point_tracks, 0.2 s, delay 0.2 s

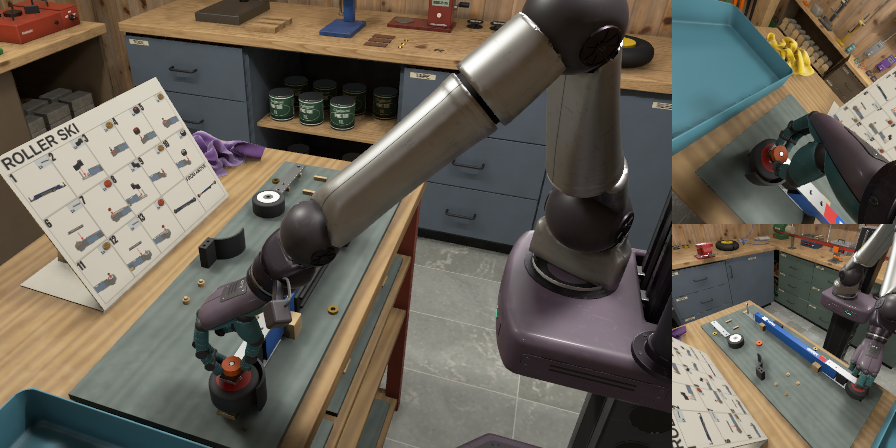R -142 188 775, 0 84 54, -100 -4 6, 19, tips 14 29 124, 24 64 125, 6 63 125, -10 43 56, -22 41 51. Base. Camera 676, 1 -83 -55
0: (221.0, 293.3, 0.709)
1: (245.0, 362.2, 0.773)
2: (216.6, 360.7, 0.776)
3: (0.014, 0.029, 0.124)
4: (0.024, 0.064, 0.125)
5: (0.006, 0.063, 0.125)
6: (-0.010, 0.043, 0.056)
7: (-0.022, 0.041, 0.051)
base: (0.000, 0.000, 0.000)

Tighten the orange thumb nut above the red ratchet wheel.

0: (221.6, 294.1, 0.708)
1: (235.3, 367.0, 0.766)
2: (226.0, 356.4, 0.782)
3: (0.018, 0.042, 0.120)
4: (0.023, 0.058, 0.123)
5: (0.006, 0.057, 0.123)
7: (-0.021, 0.041, 0.051)
